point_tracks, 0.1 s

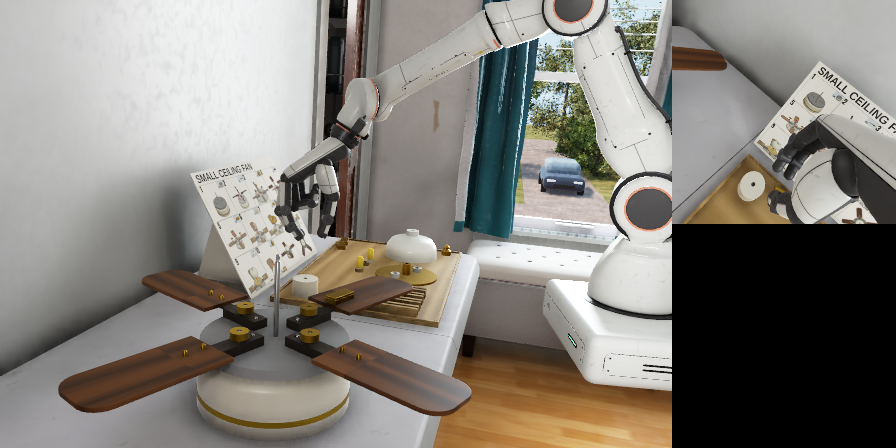R -53 11 1231, 6 99 12, -99 5 10, 26, tips 21 43 177, 34 90 178, 8 91 178, -14 57 94, -31 55 85. Base. Camera 432, 5 -97 -23
0: (305.6, 170.5, 1.217)
1: (320.4, 228.0, 1.229)
2: (298.4, 229.1, 1.234)
3: (0.021, 0.043, 0.177)
4: (0.034, 0.090, 0.178)
5: (0.008, 0.091, 0.178)
6: (-0.014, 0.057, 0.094)
7: (-0.031, 0.055, 0.085)
base: (0.000, 0.000, 0.000)

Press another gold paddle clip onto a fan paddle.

0: (308.8, 183.2, 1.254)
1: (318.4, 239.3, 1.275)
2: (297.3, 238.3, 1.279)
4: (0.034, 0.091, 0.178)
5: (0.008, 0.090, 0.178)
7: (-0.030, 0.056, 0.084)
